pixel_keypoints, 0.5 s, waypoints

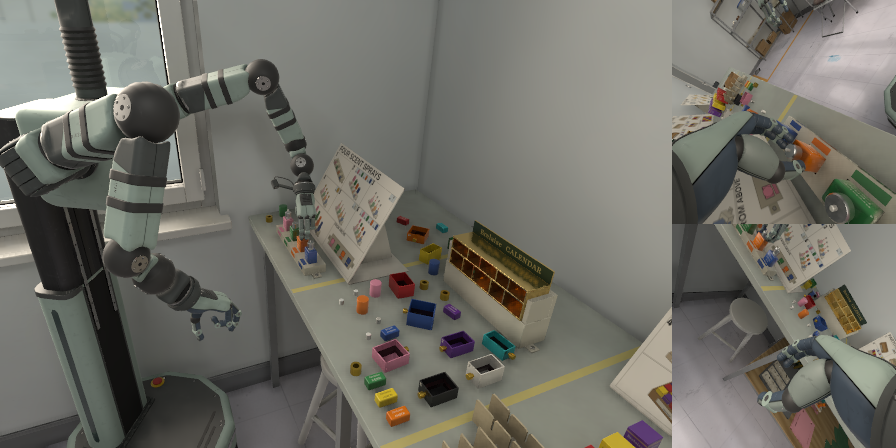R -243 214 902, -3 89 45, 82 -24 51, 48, tips 13 9 105, 20 69 105, 6 70 105, -8 33 55. L -97 27 1317, -3 89 45, -21 -45 87, 27, tips 13 -20 105, 20 -59 105, 6 -59 105, -9 -33 55. Base. Camera 708, 2 -89 -46

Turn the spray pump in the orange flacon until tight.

R373582500362666498396647502t500500500i500499500m500500500r500500500 L466457500466510492466515509t500491500i500510500m500509500r500500500 B501500500
